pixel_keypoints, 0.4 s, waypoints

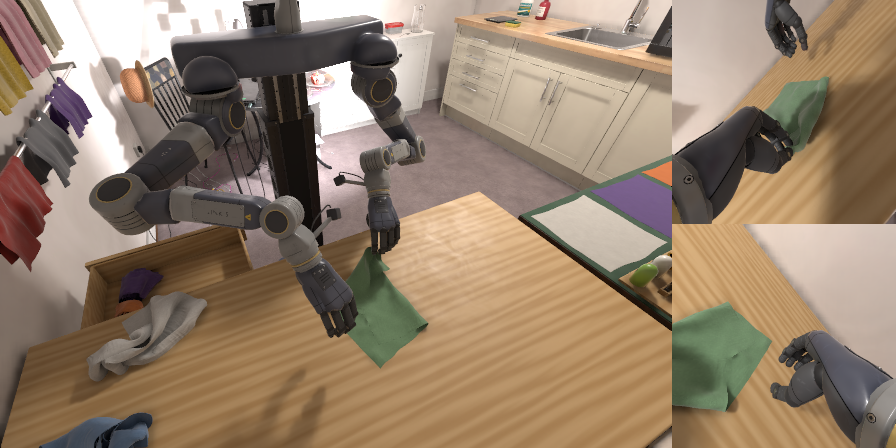R 1 186 648, 3 75 66, 70 45 -55, 35, tips 15 23 124, 21 72 125, 4 73 125, -13 73 122, -28 75 109. L 108 66 848, 4 86 50, -8 -50 86, 0, tips 16 -42 123, 21 -55 125, 4 -54 124, -13 -51 122, -28 -53 109. Base. Camera 1449, -3 -74 -67

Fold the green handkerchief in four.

R533608494522650491540672496t500502500i500498500m500498500r500499500l500498500 L540476500t501495498i499505498m500499500r500499500l500499500 B500500500
